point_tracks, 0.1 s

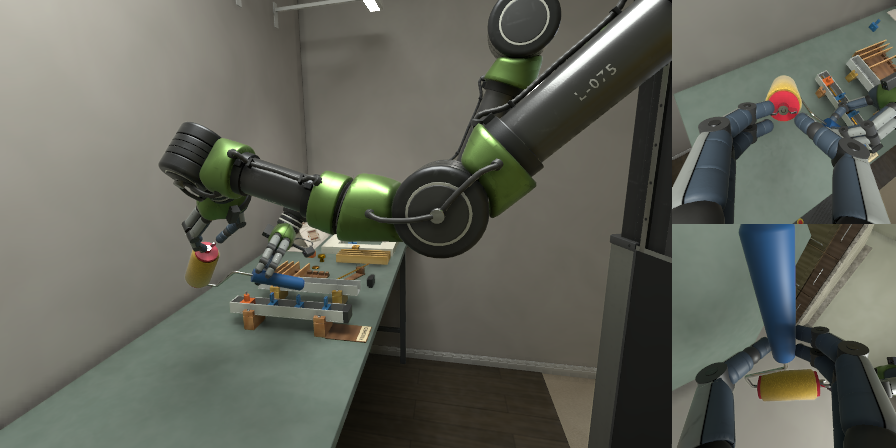R -161 110 859, -26 65 -72, 42 -59 -69, 22, tips 0 -21 145, 12 18 146, -12 17 146. L -238 29 749, -41 61 68, 75 -19 63, 22, tips 0 20 146, 12 -19 147, -12 -19 146. Base. Camera 507, -4 -97 -23
0: (281.4, 236.4, 0.945)
1: (258.8, 277.9, 0.873)
2: (264.3, 268.3, 0.844)
3: (0.000, -0.021, 0.145)
4: (0.012, 0.018, 0.146)
5: (-0.012, 0.017, 0.146)
10: (224.1, 197.0, 0.668)
11: (220.4, 235.9, 0.762)
12: (199.3, 240.5, 0.735)
13: (0.000, 0.020, 0.146)
14: (0.012, -0.019, 0.147)
15: (-0.012, -0.019, 0.146)
base: (0.000, 0.000, 0.000)

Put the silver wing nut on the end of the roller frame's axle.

0: (287.6, 246.1, 0.934)
1: (259.2, 282.9, 0.856)
2: (262.9, 276.7, 0.838)
3: (0.000, 0.010, 0.130)
4: (0.012, -0.008, 0.133)
5: (-0.012, -0.009, 0.133)
10: (223.9, 197.1, 0.667)
11: (216.3, 231.2, 0.764)
12: (204.0, 245.3, 0.733)
14: (0.012, -0.020, 0.147)
15: (-0.012, -0.018, 0.146)
